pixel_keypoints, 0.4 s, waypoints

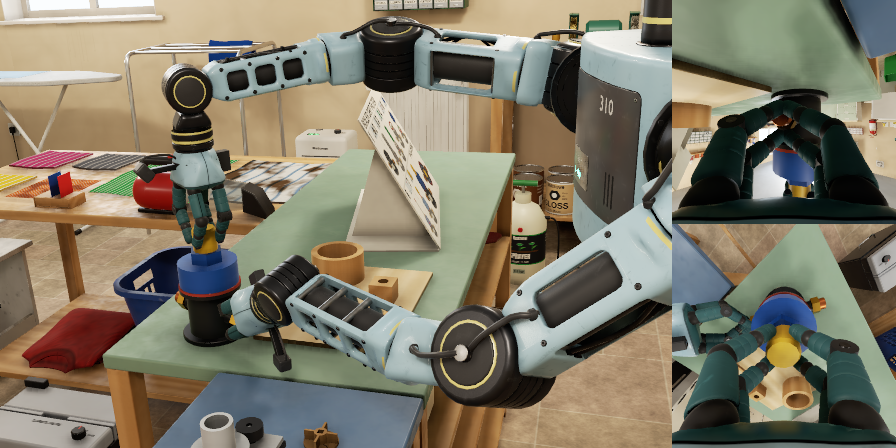R -200 16 1139, 5 94 33, -55 -25 80, 12, tips 19 -15 130, 19 13 130, -19 14 130, -19 -14 131. L -135 142 1122, -35 28 89, -89 19 -41, 0, tips 19 4 130, 19 -6 130, -19 -5 129, -19 5 129. Base. Camera 548, -5 -94 -33

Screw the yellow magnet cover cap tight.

R359398499371516503366511495t500513495i500478489m500477488r500523488 L431619501t500483490i500528481m500526483r500474483 B500500500
